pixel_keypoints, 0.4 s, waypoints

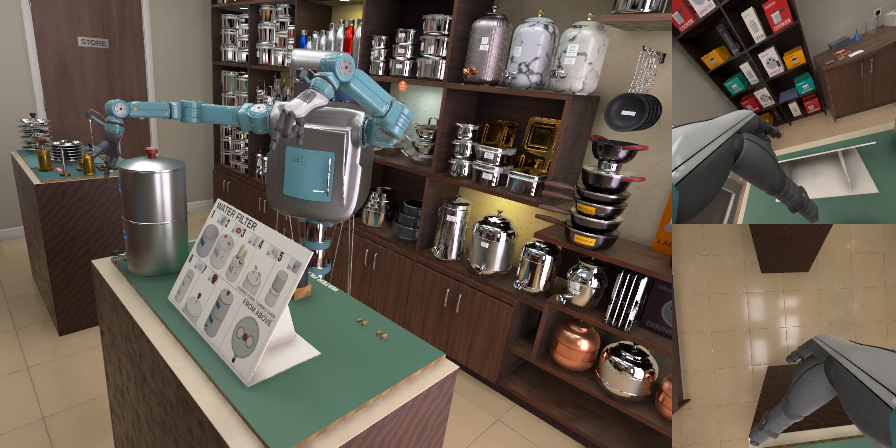R -853 -207 1582, -17 82 -54, -4 54 84, 71, tips 15 -12 123, 15 105 124, 6 44 74. L -119 -197 1063, -31 86 41, 46 -24 85, 72, tips 15 12 123, 15 -106 124, 6 -44 75. Base. Camera 632, 7 -94 -34

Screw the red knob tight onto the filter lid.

R282412519264439523272459516t500500500i500501500m499500500 L463362530459426525440433533t500500500i500500500m500500500 B500500500
